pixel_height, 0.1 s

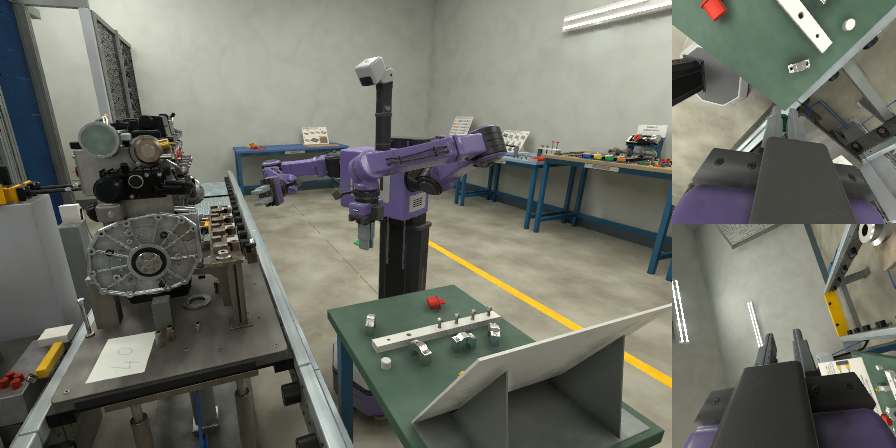R -251 255 1088, -30 0 -95, 15 99 -5, 26. L 77 347 906, 0 100 0, -64 0 -77, 10. Base. Camera 587, -1 30 95, 100 2 0

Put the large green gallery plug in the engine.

R283202320507476506500 L357237255499537501490 B500500500
